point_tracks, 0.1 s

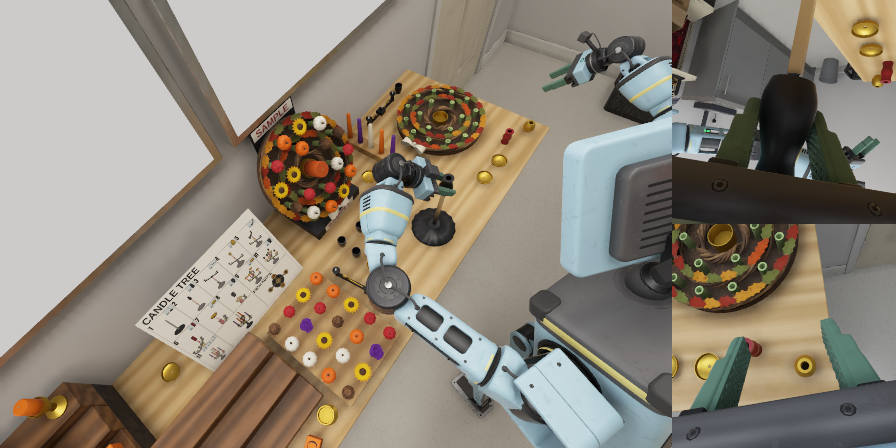R 720 -478 1160, -46 6 88, 55 -76 34, 60. L 319 -109 983, 87 14 48, -12 -87 47, 38. Base. Camera 1113, -11 -46 -88
0: (589.8, 63.4, 1.054)
1: (545.8, 87.8, 1.146)
2: (553.9, 72.9, 1.174)
10: (415.2, 176.0, 0.926)
11: (444.5, 176.4, 0.997)
12: (450.0, 193.1, 0.969)
base: (0.000, 0.000, 0.000)

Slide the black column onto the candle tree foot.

0: (590.0, 63.4, 1.053)
1: (546.0, 87.8, 1.146)
2: (554.1, 72.9, 1.173)
10: (414.6, 179.2, 0.939)
11: (445.3, 184.7, 1.001)
12: (447.2, 190.4, 0.992)
